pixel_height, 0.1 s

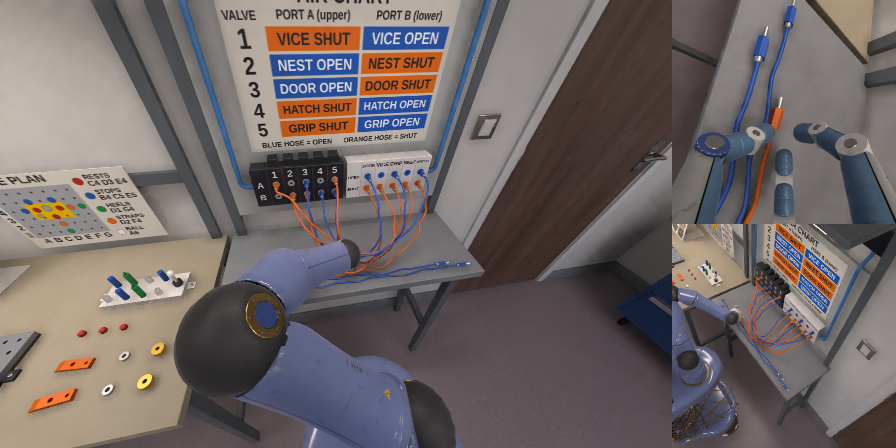R -135 574 422, -62 72 32, 7 -35 93, 22, tips 0 -19 147, 16 10 147, -16 9 147. Base. Head -10 41. Camera 618, 0 66 75, 100 0 0

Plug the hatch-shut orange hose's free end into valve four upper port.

R286274039500499500500i500500500m500500500 B500500500
